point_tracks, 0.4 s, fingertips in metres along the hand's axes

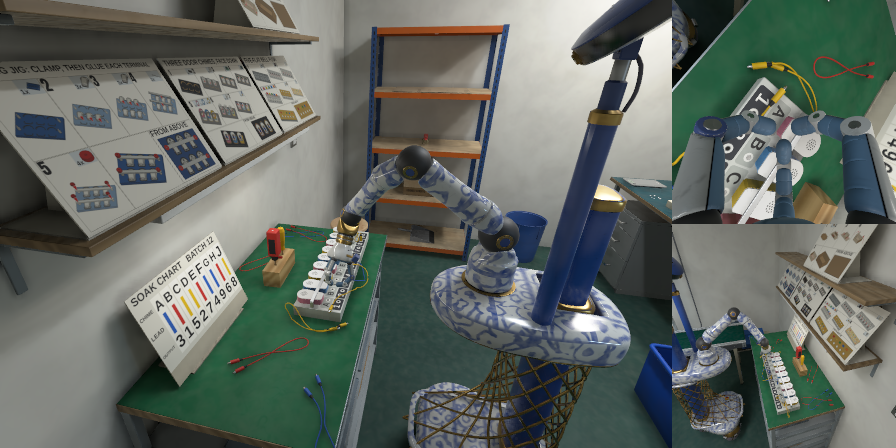R -12 212 1225, -26 97 -3, -97 -26 -5, 20, tips 0 -18 133, 15 9 133, -16 9 132. Base. Camera 837, 0 -90 -43
0: (340.4, 250.8, 1.229)
1: (337.0, 285.8, 1.226)
2: (325.8, 283.0, 1.224)
3 thumb: (0.000, -0.018, 0.133)
4 index: (0.015, 0.009, 0.133)
5 middle: (-0.016, 0.009, 0.132)
base: (0.000, 0.000, 0.000)

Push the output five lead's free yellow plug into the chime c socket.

0: (339.7, 256.0, 1.227)
1: (336.7, 291.2, 1.224)
2: (325.5, 288.4, 1.222)
3 thumb: (0.000, -0.019, 0.133)
4 index: (0.015, 0.008, 0.133)
